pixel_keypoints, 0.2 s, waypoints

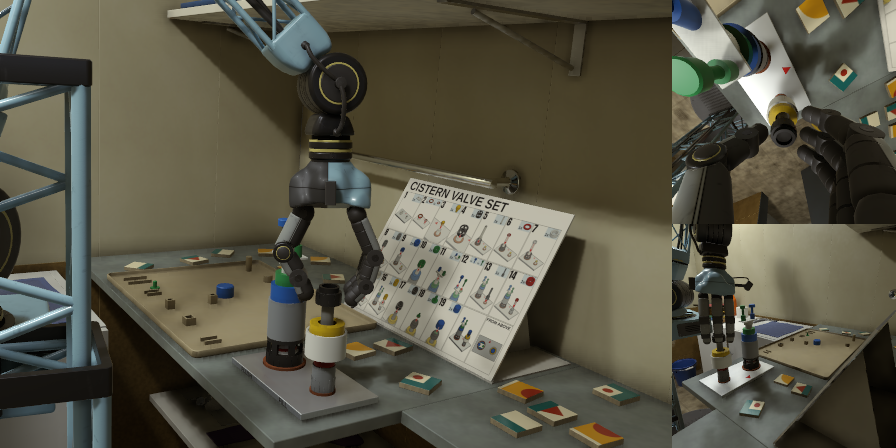R -10 87 998, -1 99 13, 100 1 2, 42, tips 0 -34 176, 30 31 178, 0 32 178, -30 31 178. Base. Camera 447, 6 -98 -19

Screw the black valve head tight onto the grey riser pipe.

R498466492473595478510587518t500500500i500500500m500500500r500500500 B500500500
